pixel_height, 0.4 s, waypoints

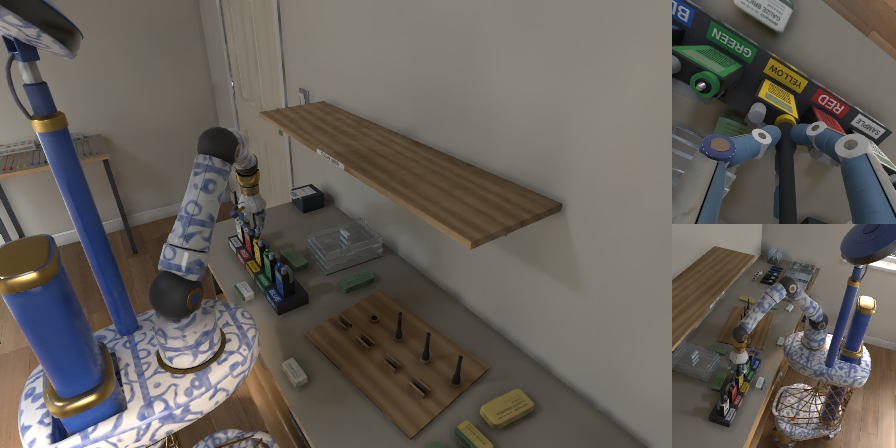R -289 744 1206, 0 100 3, -54 -3 84, 13, tips 0 -12 147, 13 8 146, -14 9 146. Base. Camera 915, -1 51 86, 100 2 0

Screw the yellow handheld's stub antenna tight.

R255230171500613500487t500513494i485491491m516490490 B500500500
